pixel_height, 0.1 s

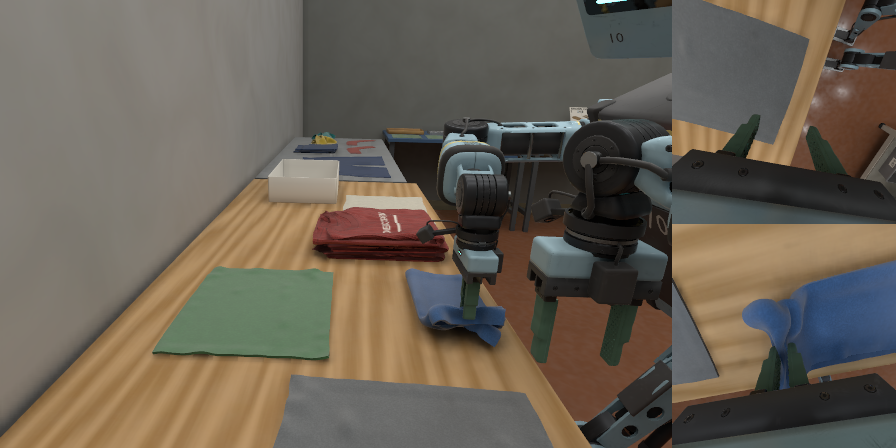R 242 379 710, 0 100 -1, 4 1 100, 12. L 264 269 418, 0 100 0, 100 0 -3, 65. Base. Camera 441, 1 30 95, 100 -2 0

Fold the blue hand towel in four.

R466297078496500500494 L574349172500500500500
